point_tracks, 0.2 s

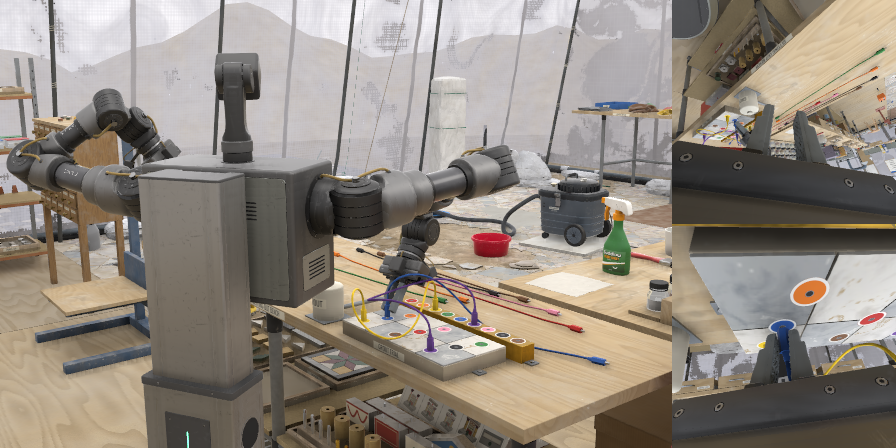R 129 198 1897, -39 88 -29, 76 12 -64, 13. L -394 -98 2078, 60 74 30, 25 -53 81, 24. Base. Camera 659, -2 -98 -21
0: (406.8, 260.9, 1.931)
1: (383.2, 304.2, 1.907)
2: (394.3, 306.8, 1.886)
10: (154.2, 150.5, 2.042)
11: (188.1, 181.6, 2.096)
12: (181.3, 189.9, 2.060)
base: (0.000, 0.000, 0.000)

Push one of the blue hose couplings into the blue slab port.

0: (406.6, 268.2, 1.934)
1: (385.3, 312.2, 1.907)
2: (392.0, 313.9, 1.894)
10: (154.7, 150.6, 2.043)
11: (188.6, 181.7, 2.097)
12: (181.8, 190.0, 2.061)
